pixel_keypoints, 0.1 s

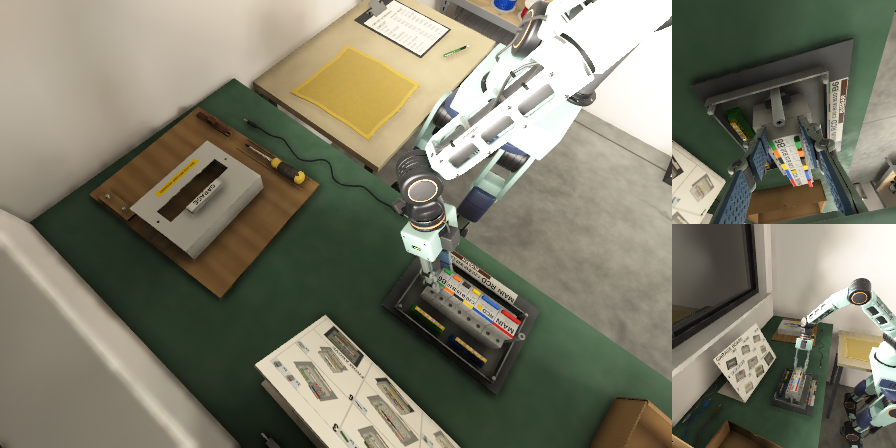R 226 110 699, 34 66 67, 63 -69 36, 43. Base. Camera 755, 6 -42 -91

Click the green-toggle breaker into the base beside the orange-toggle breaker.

R594522497596587500608560495 B500500500
